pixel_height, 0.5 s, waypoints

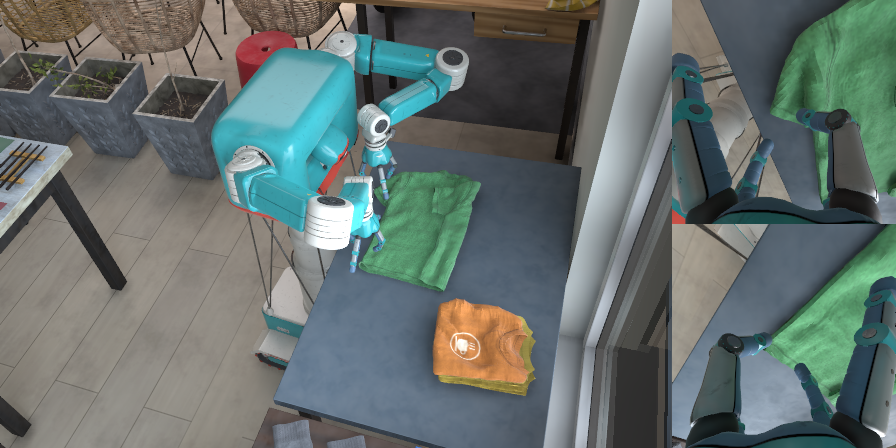R -72 1307 1093, 0 100 0, 92 0 -39, 40, tips 0 -27 123, 96 0 108, 0 27 123, -96 0 109. L -26 1297 1342, -1 100 -1, 98 1 19, 40, tips 0 27 123, 96 0 109, 0 -27 123, -96 0 109. Base. Camera 1369, -9 74 67, 99 12 0

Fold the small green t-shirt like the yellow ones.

R366256013500501500500t500500500i500500500m500500500r500500500 L377191014501495501500t500500500i500500500m500500500r500500500 B500500500
